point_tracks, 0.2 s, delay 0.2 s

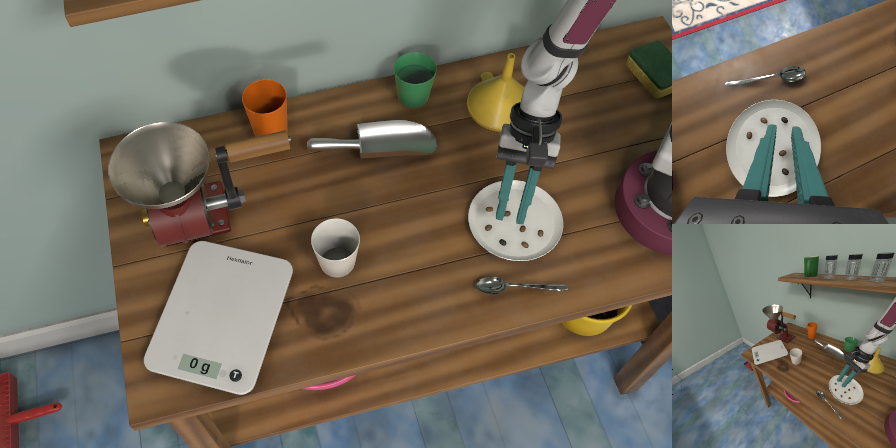R 265 -17 1129, -7 80 60, -97 -20 16, 19. Camera 1040, -4 -50 -87
0: (527.7, 143.6, 1.058)
1: (523.2, 214.5, 1.126)
2: (497.4, 209.5, 1.133)

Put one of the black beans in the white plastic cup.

0: (520.7, 161.2, 1.071)
1: (518.0, 229.9, 1.140)
2: (492.4, 225.7, 1.146)
